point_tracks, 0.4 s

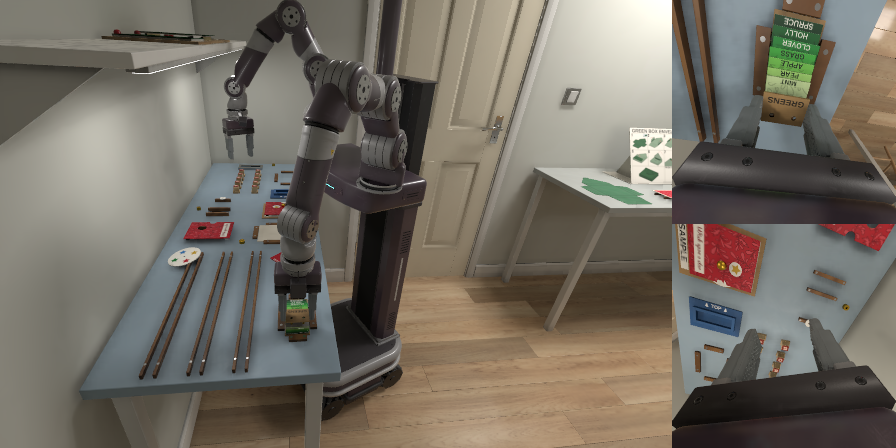R -340 -250 1201, -6 88 48, -81 24 -54, 61. L -86 196 749, -6 88 47, 99 0 14, 51. Base. Camera 586, 6 -88 -48
0: (236.9, 118.3, 1.144)
1: (250.4, 151.4, 1.223)
2: (228.5, 154.3, 1.180)
10: (296.9, 267.0, 0.693)
11: (312.6, 310.8, 0.753)
12: (280.2, 312.0, 0.744)
base: (0.000, 0.000, 0.000)

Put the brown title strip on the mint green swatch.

10: (296.9, 270.8, 0.698)
11: (310.9, 314.0, 0.758)
12: (282.0, 315.2, 0.750)
